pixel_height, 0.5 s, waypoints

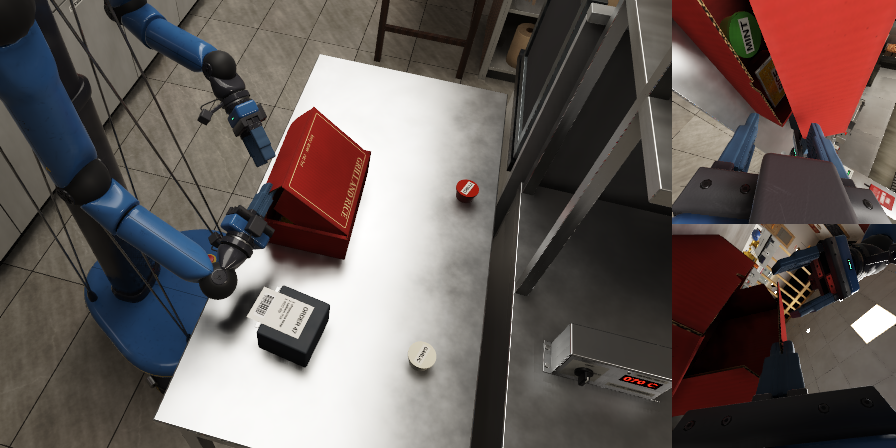R -93 906 744, 39 -20 90, -73 -66 17, 2. L -111 917 850, 47 57 -67, 32 -82 -47, 60. Base. Camera 1067, 5 81 59, 100 -6 0

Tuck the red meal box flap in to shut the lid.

R267189162500500499515 L263156150 B500500500
